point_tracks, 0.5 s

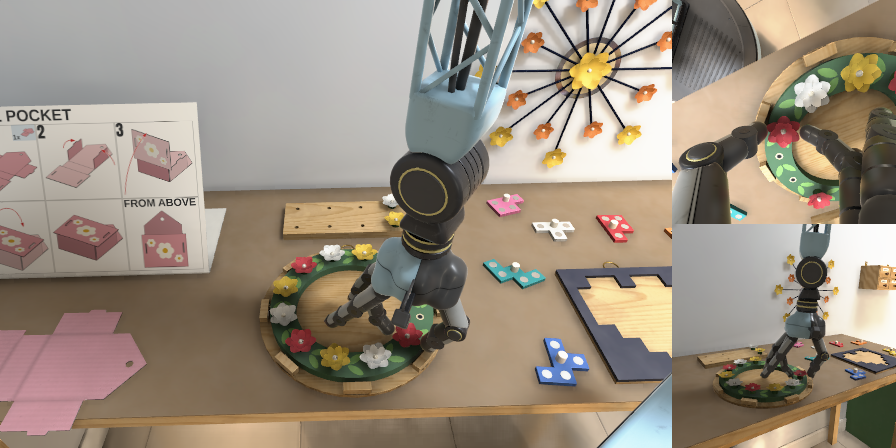R 105 156 653, -2 76 65, -90 -29 32, 40, tips 0 -33 176, 30 108 170, 0 30 178, -30 97 175. Camera 593, -1 -77 -64
0: (418.4, 274.0, 0.575)
1: (426.8, 337.7, 0.644)
2: (387.9, 322.6, 0.663)
3: (0.000, -0.033, 0.176)
4: (0.030, 0.108, 0.170)
5: (0.000, 0.030, 0.178)
6: (-0.030, 0.097, 0.175)

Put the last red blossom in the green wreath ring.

0: (418.2, 275.8, 0.577)
1: (421.8, 337.2, 0.648)
2: (392.3, 325.8, 0.662)
3: (0.000, -0.031, 0.175)
4: (0.030, 0.110, 0.169)
5: (0.000, 0.028, 0.178)
6: (-0.030, 0.097, 0.174)
